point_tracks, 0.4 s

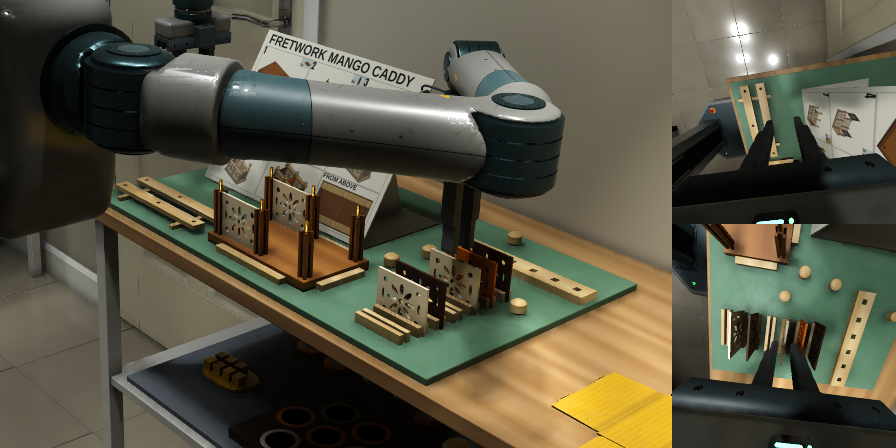R 176 25 1620, -5 92 38, 74 -23 64, 23. L -252 -200 1974, -5 92 38, 74 -22 63, 38. Camera 747, 5 -92 -38
0: (464.2, 162.2, 1.574)
1: (446.7, 244.0, 1.607)
2: (466.5, 237.0, 1.634)
10: (192.2, 42.6, 1.928)
11: (205.6, 107.0, 1.993)
12: (178.6, 112.2, 1.956)

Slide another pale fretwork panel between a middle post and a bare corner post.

0: (463.4, 161.7, 1.576)
1: (446.0, 243.5, 1.608)
2: (465.8, 236.5, 1.635)
10: (192.2, 42.5, 1.928)
11: (205.7, 107.0, 1.992)
12: (178.7, 112.2, 1.956)
